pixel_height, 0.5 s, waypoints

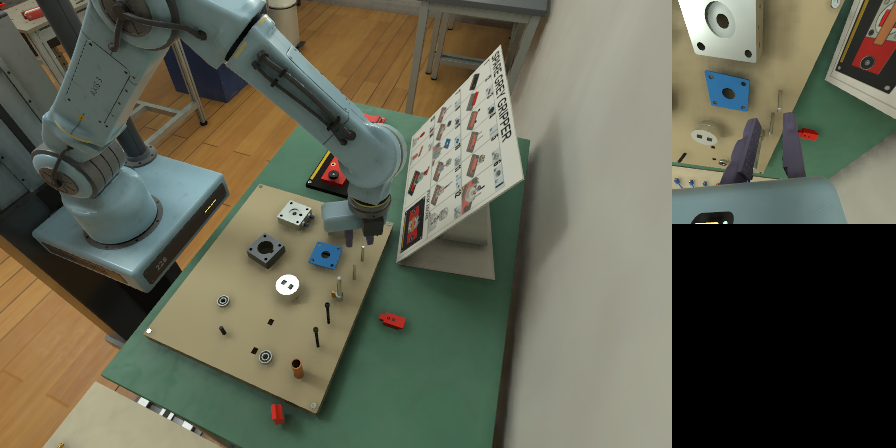R 47 530 404, 0 100 0, 99 0 14, 27. Base. Camera 602, -1 77 64, 100 2 0

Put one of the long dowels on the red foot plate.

R364244048500500500487 B500500500
